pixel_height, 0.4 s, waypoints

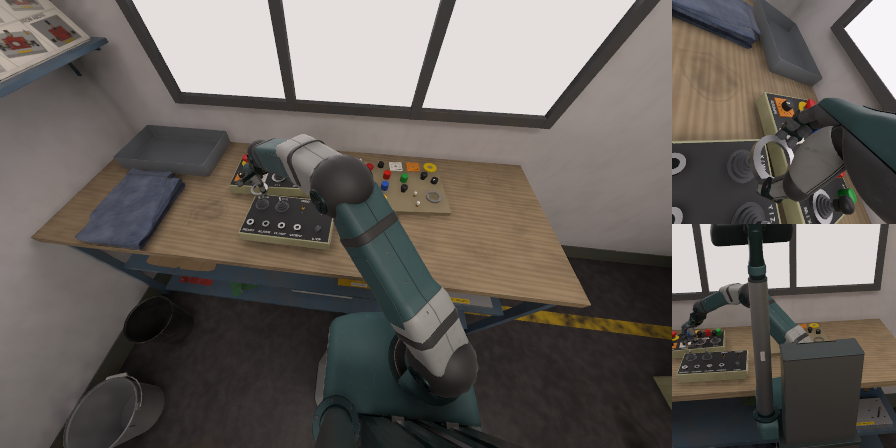R -281 598 577, 1 100 0, -63 1 77, 53, tips 15 11 124, 24 79 126, 6 78 125. Base. Camera 747, 0 82 57, 100 0 0

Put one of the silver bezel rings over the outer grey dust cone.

R255191128500499501485t502527495i498485498m500487497 B500500500
